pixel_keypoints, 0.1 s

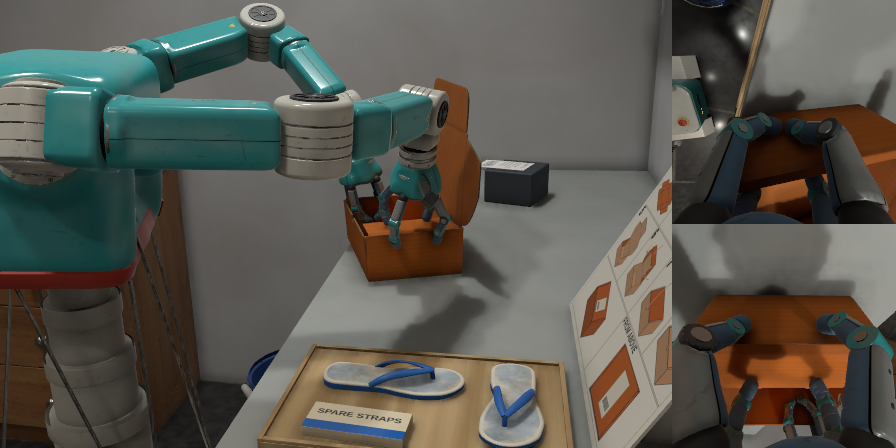R 127 7 1195, 0 84 55, -80 -33 50, 80, tips 0 -47 123, 46 0 124, 0 46 123, -47 0 123. L 70 -16 1409, 28 91 32, 58 -42 70, 9, tips 0 11 122, 12 0 122, 0 -12 123, -13 0 122. Base. Camera 447, -4 -95 -30

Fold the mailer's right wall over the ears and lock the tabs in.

R577417516602530498550507505t500500500i500500500m500500500r499500500 L518404501538486499531492503t500477484i469500476m500534472r535500469 B500500500
